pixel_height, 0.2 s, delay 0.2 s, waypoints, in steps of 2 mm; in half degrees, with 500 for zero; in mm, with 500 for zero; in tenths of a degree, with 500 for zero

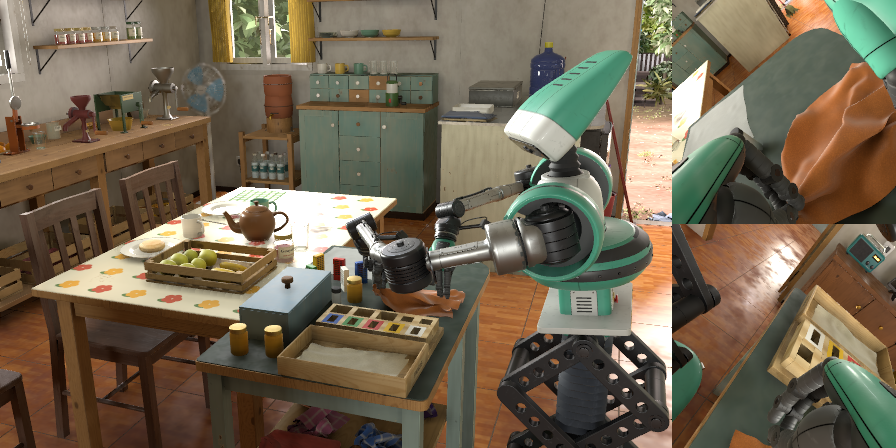R 272 721 1722, 0 100 1, -37 1 -93, 0, tips 16 41 124, 24 56 125, 6 53 125, -10 40 65, -22 39 58. L 104 715 1777, 1 100 0, -35 1 -93, 0, tips 14 -40 122, 24 -44 123, 5 -52 124, -10 -43 56, -22 -42 51. Base. Camera 1594, -1 29 96, 100 2 0

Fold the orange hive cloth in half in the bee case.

R445295427500504501518t499487500i500509500m500513501r500500501l500500501 L379283439500500500500t503485494i496506497m500509496r500500500l501501501 B500499500
